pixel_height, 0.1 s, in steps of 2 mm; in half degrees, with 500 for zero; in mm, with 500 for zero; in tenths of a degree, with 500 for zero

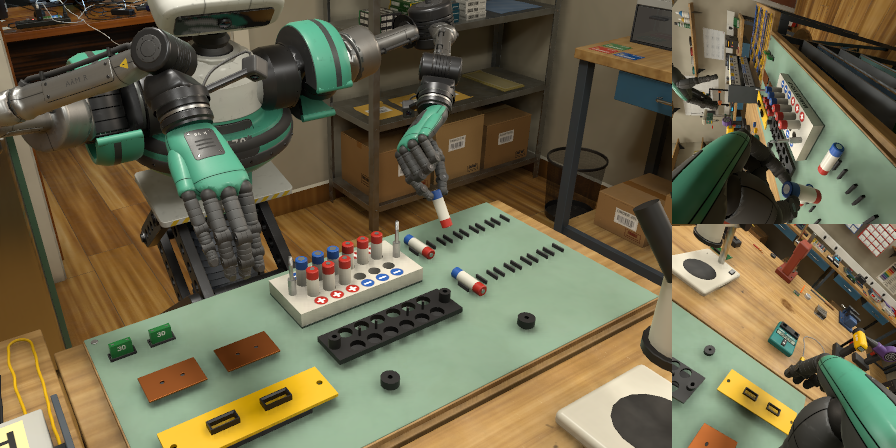R -130 384 657, 0 100 0, 52 0 -86, 96, tips 15 -12 123, 21 106 124, 4 106 125, -13 107 122, -28 104 102. L 151 484 977, 36 77 -53, 83 0 56, 6, tips 15 -32 124, 16 -61 125, 7 -45 64, -10 -42 57, -22 -41 51. Base. Camera 1475, -1 49 87, 100 3 0

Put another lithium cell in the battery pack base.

Rt500500500 L429175512508505504494t501488497i502511497m500500499r499499499l500500500 B500500500
